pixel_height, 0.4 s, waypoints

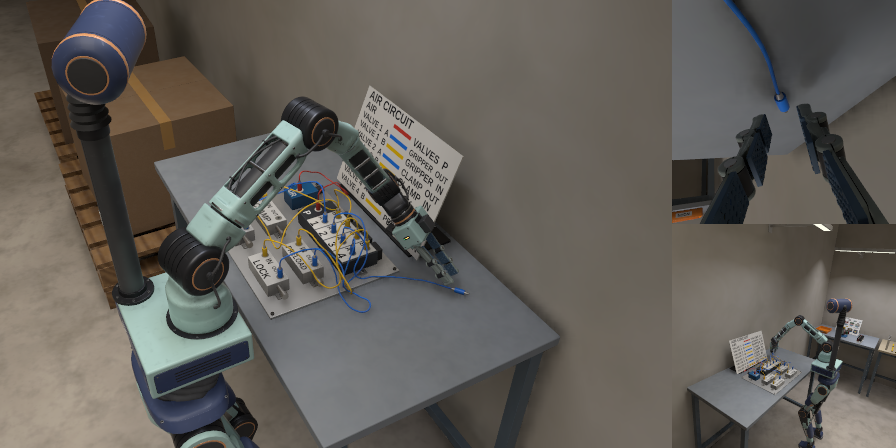R 297 1111 1246, 62 73 -29, 43 0 90, 30. Base. Camera 1161, 0 61 79, 100 -1 0

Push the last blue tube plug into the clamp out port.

R454285010495500488500
